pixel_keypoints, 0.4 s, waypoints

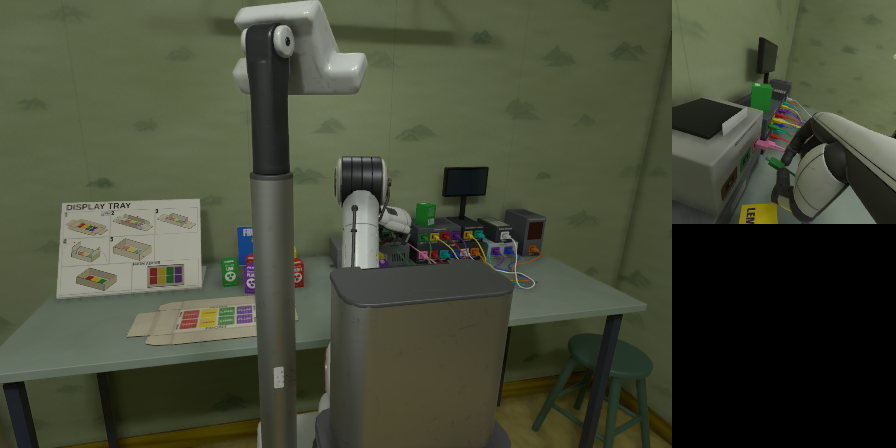R 201 64 1426, 9 73 68, 97 -21 10, 0, tips 25 52 154, 26 79 157, 9 64 88, -14 62 79, -32 59 72. Base. Camera 1391, 1 -96 -27

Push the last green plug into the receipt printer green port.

R554491510552529510558527510t505518490i503483490m500500499r499501498l500501498 B500500500
